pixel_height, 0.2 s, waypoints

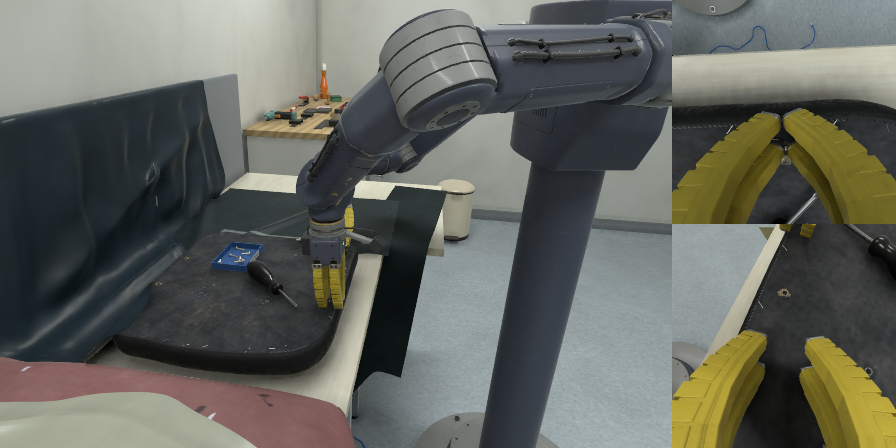R -3 468 954, 2 64 -77, -100 -2 -4, 31. L -3 484 748, 6 100 -1, -14 0 -99, 2. Camera 563, 0 39 92, 100 -1 0

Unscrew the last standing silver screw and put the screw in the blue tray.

R332249089500500499499 L330299081500456501498
